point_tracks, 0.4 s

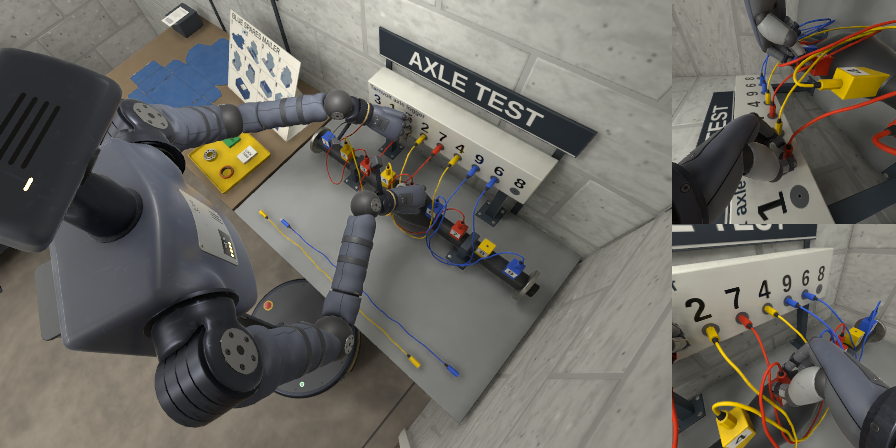R 216 -105 968, 22 -27 94, 98 6 -21, 2, tips 18 34 125, 16 57 126, 7 46 63, -10 43 56, -22 42 51. L 194 -272 974, 63 -24 74, -69 -62 39, 4, tips 18 -35 125, 15 -63 127, 7 -45 64, -10 -42 57, -22 -41 52. Base. Camera 1027, -14 -40 -91
0: (410.4, 194.4, 0.856)
1: (407.1, 186.0, 0.971)
2: (414.9, 186.3, 0.966)
3: (0.018, 0.034, 0.125)
4: (0.016, 0.057, 0.126)
5: (0.007, 0.046, 0.063)
6: (-0.010, 0.043, 0.056)
7: (-0.022, 0.042, 0.051)
10: (380.7, 129.3, 0.886)
11: (399.9, 125.7, 0.979)
12: (406.2, 129.9, 0.970)
13: (0.018, -0.035, 0.125)
14: (0.015, -0.063, 0.127)
15: (0.007, -0.045, 0.064)
16: (-0.010, -0.042, 0.057)
17: (-0.022, -0.041, 0.052)
base: (0.000, 0.000, 0.000)

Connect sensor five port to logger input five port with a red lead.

0: (410.5, 194.9, 0.846)
1: (406.0, 186.6, 0.961)
2: (416.6, 187.0, 0.955)
3: (0.019, 0.028, 0.125)
4: (0.016, 0.062, 0.126)
6: (-0.011, 0.042, 0.057)
10: (375.0, 128.3, 0.856)
11: (393.5, 123.5, 0.951)
12: (402.8, 129.4, 0.939)
13: (0.016, -0.028, 0.124)
14: (0.015, -0.067, 0.125)
15: (0.007, -0.044, 0.070)
16: (-0.010, -0.041, 0.061)
17: (-0.021, -0.040, 0.056)
base: (0.000, 0.000, -0.001)
